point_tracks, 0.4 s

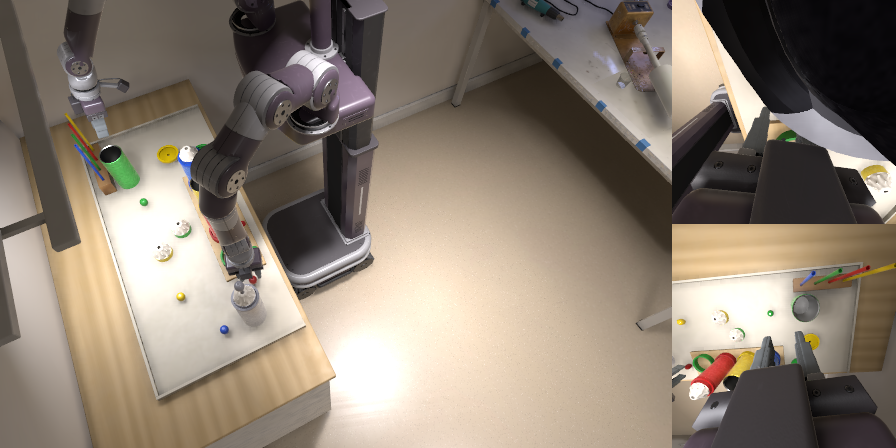R -651 -264 1248, -16 56 81, -55 -74 39, 31. L -251 147 1322, 0 46 89, -98 18 -10, 39. Base. Camera 2101, 0 -47 -88
0: (86.8, 92.8, 1.150)
1: (102.3, 133.4, 1.238)
2: (95.9, 121.2, 1.258)
10: (241.6, 257.2, 1.216)
11: (239.0, 275.4, 1.319)
12: (259.2, 271.4, 1.325)
base: (0.000, 0.000, 0.000)

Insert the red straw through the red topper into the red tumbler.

0: (60.3, 82.8, 1.185)
1: (74.6, 122.4, 1.273)
2: (71.9, 109.5, 1.295)
10: (241.5, 257.2, 1.216)
11: (239.0, 275.4, 1.320)
12: (259.1, 271.5, 1.325)
